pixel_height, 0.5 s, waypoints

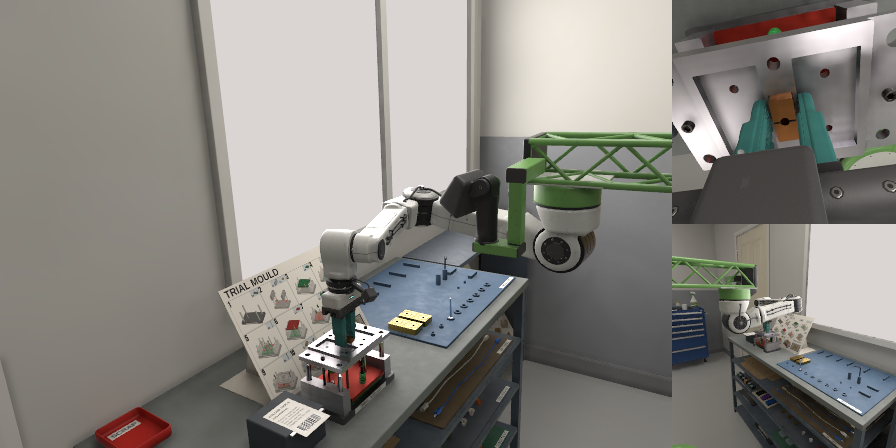R -15 573 1097, 0 100 1, 59 -1 81, 25. Base. Camera 717, -2 26 96, 100 6 0

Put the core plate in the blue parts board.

R354300211500500500475 B500500500
